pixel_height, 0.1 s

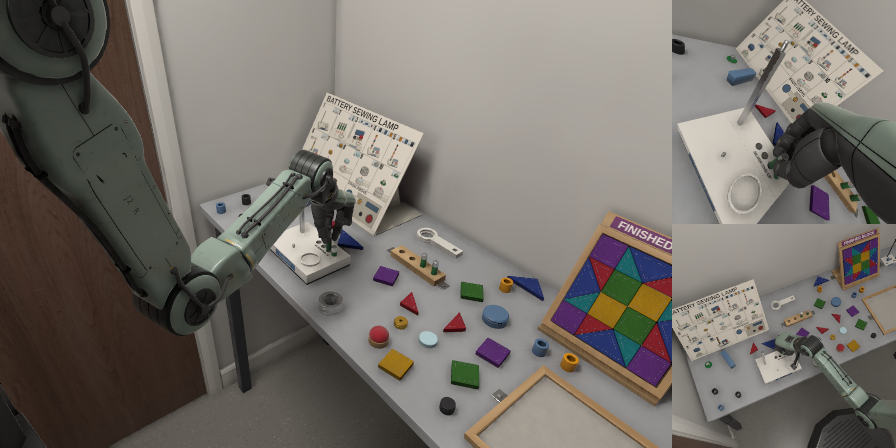R -5 623 910, -1 100 0, 44 0 90, 3, tips 19 44 148, 31 66 150, 8 66 149, -13 51 68. Base. Camera 704, 1 54 84, 100 -2 0

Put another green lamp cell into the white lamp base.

R328236073502500502497t501509497i499494497m500496498r500500500 B500500500
